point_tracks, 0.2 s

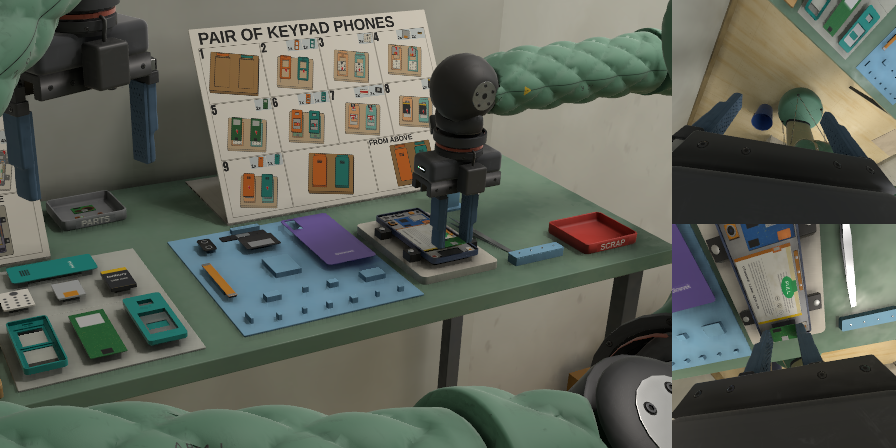R 159 15 1337, -2 91 41, 89 -17 42, 33. L -212 -50 837, -3 91 41, 64 -30 71, 110. Camera 604, 3 -91 -41
0: (457.6, 151.6, 1.287)
1: (434.6, 237.6, 1.326)
2: (467.4, 230.8, 1.348)
10: (76.3, 24.9, 0.788)
11: (146.9, 146.0, 0.883)
12: (22.0, 184.9, 0.791)

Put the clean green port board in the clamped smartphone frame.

0: (457.0, 155.6, 1.292)
1: (435.4, 241.3, 1.330)
2: (466.8, 234.6, 1.352)
10: (75.9, 25.2, 0.789)
11: (146.5, 146.2, 0.883)
12: (21.6, 185.1, 0.791)
